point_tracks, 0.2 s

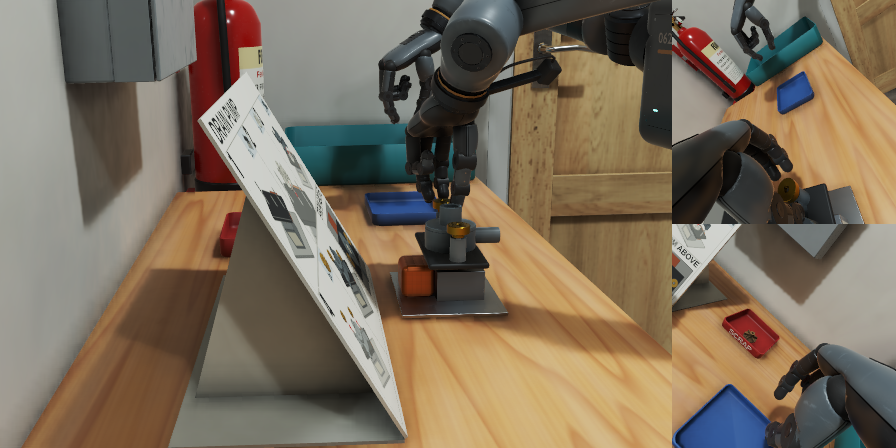R 114 -182 1289, 2 96 27, -98 7 -18, 14, tips 17 26 124, 25 67 125, 6 44 75, -13 40 66. L 137 -38 980, 2 96 26, 34 24 -91, 36, tips 17 -20 123, 26 -72 125, 6 -73 124, -13 -40 67. Camera 341, -2 -96 -27
0: (404.8, 36.3, 1.257)
1: (414.6, 111.1, 1.292)
2: (394.8, 112.1, 1.286)
3: (0.017, 0.026, 0.124)
4: (0.025, 0.067, 0.125)
5: (0.006, 0.044, 0.075)
6: (-0.013, 0.040, 0.066)
10: (446.7, 95.1, 0.948)
11: (456.1, 197.1, 0.954)
12: (435.1, 187.9, 1.005)
13: (0.017, -0.020, 0.123)
14: (0.026, -0.072, 0.125)
15: (0.006, -0.073, 0.124)
16: (-0.013, -0.040, 0.067)

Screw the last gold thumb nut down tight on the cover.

0: (404.6, 36.3, 1.258)
1: (414.5, 111.1, 1.293)
2: (394.6, 112.1, 1.287)
3: (0.017, 0.025, 0.124)
4: (0.025, 0.068, 0.125)
5: (0.006, 0.044, 0.074)
10: (445.8, 95.2, 0.950)
11: (460.6, 195.9, 0.962)
12: (427.7, 188.4, 1.003)
13: (0.016, -0.020, 0.123)
14: (0.025, -0.072, 0.125)
16: (-0.013, -0.041, 0.066)
